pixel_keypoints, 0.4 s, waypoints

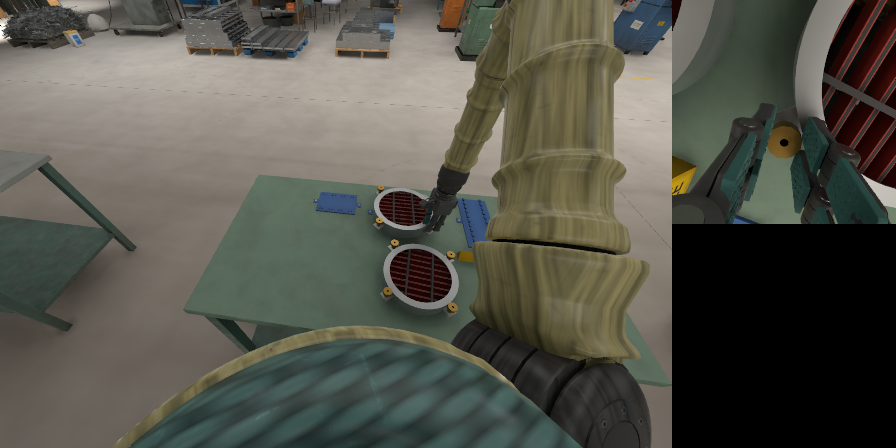R 359 -1 929, 1 65 76, -2 -76 65, 25. Base. Camera 778, 0 -65 -76

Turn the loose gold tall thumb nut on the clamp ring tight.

R603463501591501508596495492 B500500500
